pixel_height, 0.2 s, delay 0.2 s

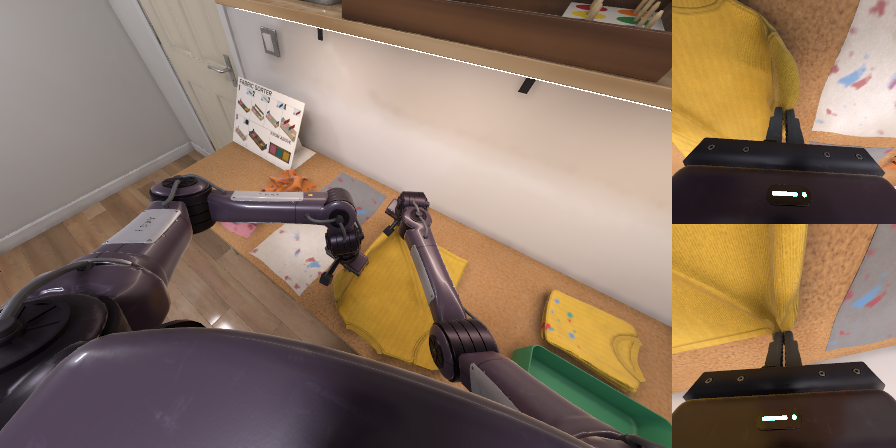R 229 665 491, 9 92 38, -79 -17 59, 3. L 38 628 294, 11 98 14, -79 0 62, 5. Base. Camera 711, 0 81 59, 100 0 0

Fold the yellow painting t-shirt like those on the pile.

R401222049503498505497 L358270099500500500498 B500500500
